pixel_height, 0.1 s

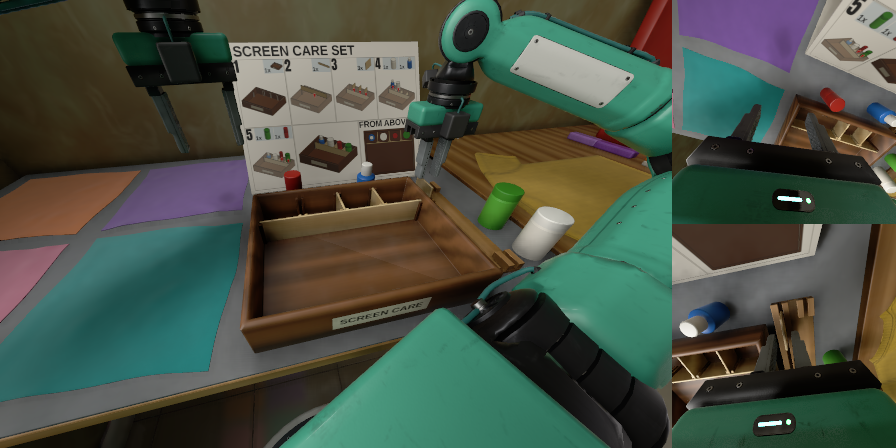R 182 206 408, 0 100 -1, 97 0 23, 22. L -186 120 337, 0 100 -1, 92 0 39, 66. Base. Head -36 40. Camera 279, 0 65 76, 100 0 0

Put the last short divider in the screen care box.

R426171068
